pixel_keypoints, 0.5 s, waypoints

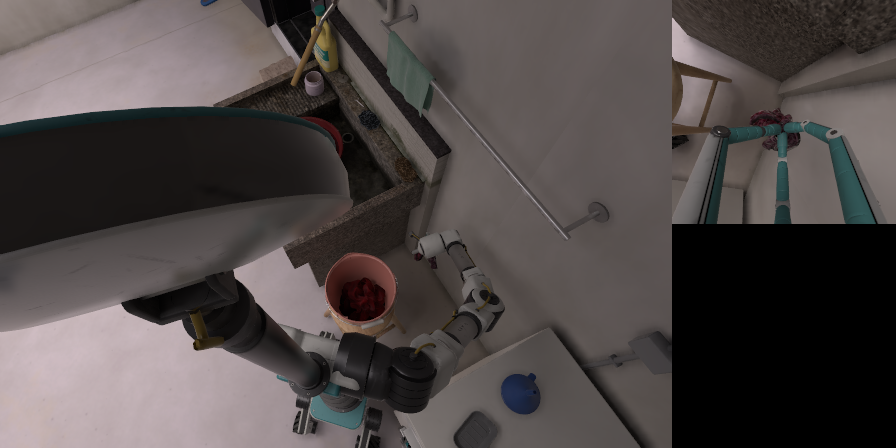R 388 99 1727, 15 7 99, 90 -41 -10, 3, tips 0 -11 196, 8 2 199, -4 -1 199. Base. Camera 2230, -9 -42 -90

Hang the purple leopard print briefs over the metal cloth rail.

R590532499579538501597526497t500532485i449474466m548475465 B500500500
